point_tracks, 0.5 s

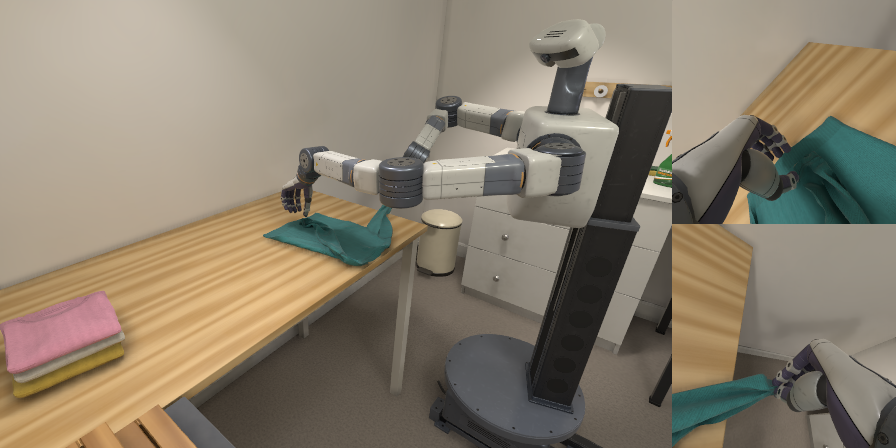R 207 -89 1405, -1 91 42, -41 -39 83, 0, tips 13 39 125, 22 50 126, 3 49 126, -12 47 121, -27 49 109. L -112 -45 1221, -1 91 42, 60 34 -72, 28, tips 15 -25 124, 21 -68 125, 4 -69 125, -12 -69 121, -28 -70 110. Base. Camera 1315, 1 -91 -42
0: (392.8, 168.1, 1.355)
1: (391.9, 200.0, 1.397)
2: (389.1, 198.3, 1.414)
3: (0.013, 0.039, 0.125)
4: (0.022, 0.050, 0.126)
5: (0.003, 0.049, 0.126)
6: (-0.012, 0.047, 0.121)
7: (-0.027, 0.049, 0.109)
10: (299.5, 173.7, 1.171)
11: (304.7, 211.6, 1.204)
12: (296.7, 206.9, 1.239)
13: (0.015, -0.025, 0.124)
14: (0.021, -0.068, 0.125)
15: (0.004, -0.069, 0.125)
16: (-0.012, -0.069, 0.121)
17: (-0.028, -0.070, 0.110)
base: (0.000, 0.000, 0.000)

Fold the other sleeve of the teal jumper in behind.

0: (392.7, 168.1, 1.355)
1: (391.9, 200.1, 1.397)
2: (389.0, 198.3, 1.414)
3: (0.019, 0.076, 0.105)
4: (0.018, 0.029, 0.115)
5: (0.005, 0.039, 0.120)
10: (279.5, 176.7, 1.118)
11: (286.9, 215.7, 1.155)
12: (276.5, 211.5, 1.183)
17: (-0.028, -0.071, 0.110)
